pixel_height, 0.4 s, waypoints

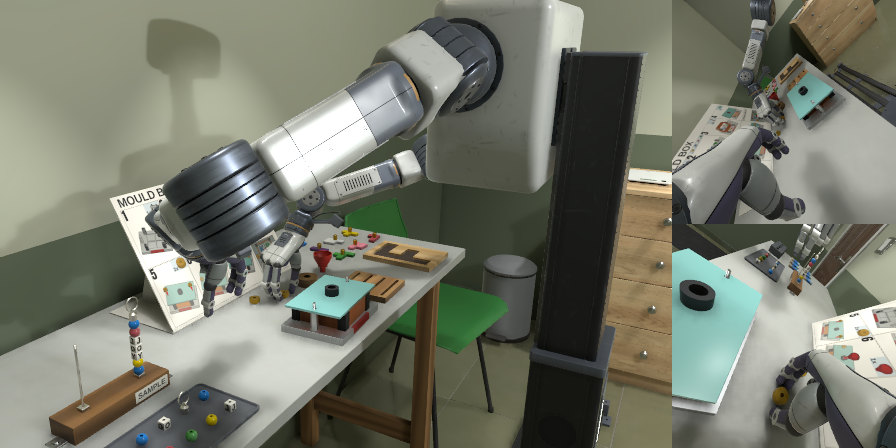R -116 559 1265, 0 100 0, -67 0 -75, 31, tips 14 24 125, 24 70 125, 6 70 125, -10 40 66, -22 39 59. L -197 437 965, -10 98 17, -40 12 -91, 63, tips 15 -4 125, 24 -82 126, 6 -83 126, -10 -41 66, -22 -39 59. Base. Camera 574, 0 30 95, 100 -1 0

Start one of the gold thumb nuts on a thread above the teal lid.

R283290016500500500501t500500500i500500501r500500499l500500500 L222296137500500500474t500483500i500512500m500513500r500500500l500500500 B500500500
